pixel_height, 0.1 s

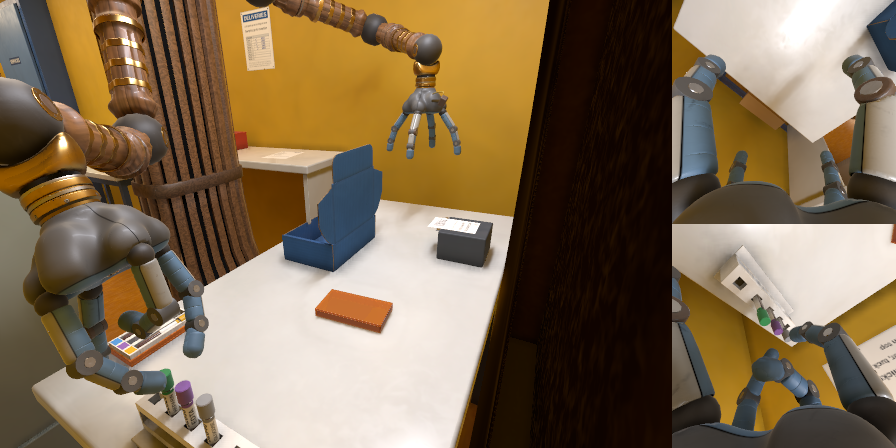R -187 258 283, 46 87 -19, 81 -50 -32, 106, tips 0 -151 152, 25 0 179, 0 -26 114, -25 0 179. L 270 175 1092, 0 100 0, -52 0 -85, 195, tips 0 110 179, 110 0 179, 0 -110 179, -110 0 179. Base. Camera 401, -1 36 93, 100 4 0

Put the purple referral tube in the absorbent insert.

R172360140500501499500t500500500i500500500m500501500r500500500 L421147225 B500500500
